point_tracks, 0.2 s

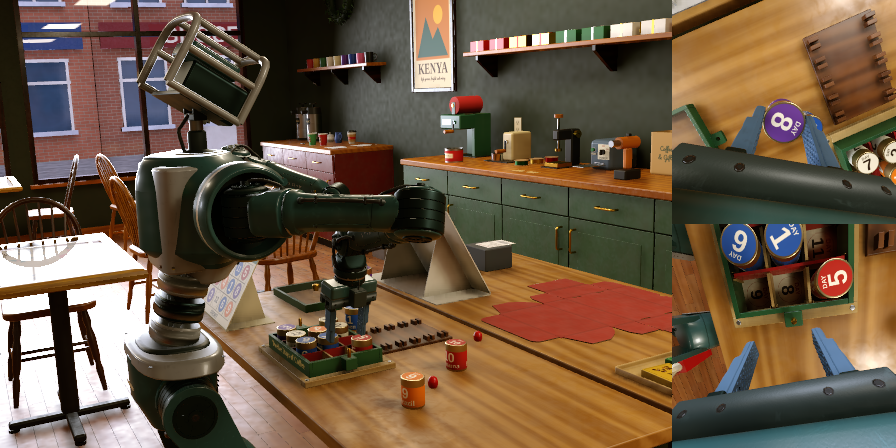R 21 229 1608, -6 94 33, 85 -12 51, 66. L 70 120 2010, 34 93 12, -16 18 -97, 45. Base. Camera 621, -4 -98 -18
0: (348.6, 279.3, 1.569)
1: (327.5, 335.4, 1.586)
2: (362.0, 327.4, 1.630)
10: (346.1, 226.2, 1.995)
11: (359.9, 271.5, 1.978)
12: (363.0, 265.6, 2.041)
base: (0.000, 0.000, 0.000)

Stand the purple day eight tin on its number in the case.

0: (357.3, 281.2, 1.550)
1: (336.4, 337.6, 1.571)
2: (374.2, 331.2, 1.603)
10: (342.7, 229.1, 1.944)
11: (356.5, 275.5, 1.927)
12: (360.3, 269.7, 1.987)
